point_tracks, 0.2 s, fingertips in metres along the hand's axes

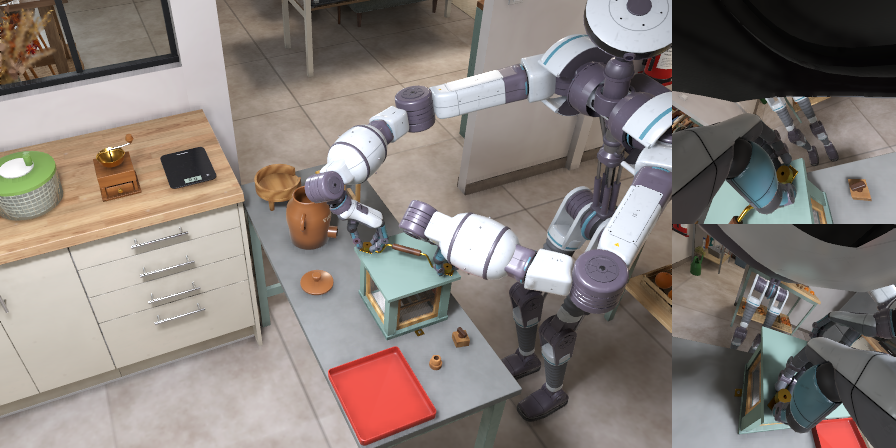R 90 58 1882, 2 76 65, 100 4 -7, 17, tips 22 39 153, 34 76 155, 9 77 154. L 317 119 1807, 1 75 66, -78 42 -47, 31, tips 21 -32 153, 34 -84 154, 9 -83 154. Base. Camera 1514, -1 -75 -66
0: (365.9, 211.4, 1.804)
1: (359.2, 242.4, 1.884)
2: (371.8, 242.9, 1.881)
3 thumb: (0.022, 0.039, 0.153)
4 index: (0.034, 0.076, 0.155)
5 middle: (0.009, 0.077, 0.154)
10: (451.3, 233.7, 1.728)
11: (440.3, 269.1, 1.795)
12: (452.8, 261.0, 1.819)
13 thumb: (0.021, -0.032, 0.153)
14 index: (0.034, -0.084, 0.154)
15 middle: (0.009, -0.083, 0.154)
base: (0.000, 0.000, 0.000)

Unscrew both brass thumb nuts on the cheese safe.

0: (366.4, 211.8, 1.801)
1: (361.9, 243.0, 1.880)
2: (369.6, 242.0, 1.883)
3 thumb: (0.022, 0.042, 0.152)
4 index: (0.034, 0.074, 0.154)
5 middle: (0.009, 0.075, 0.153)
10: (450.5, 232.9, 1.729)
11: (441.0, 266.1, 1.803)
12: (451.7, 262.4, 1.813)
13 thumb: (0.021, -0.042, 0.153)
14 index: (0.034, -0.074, 0.154)
15 middle: (0.009, -0.078, 0.154)
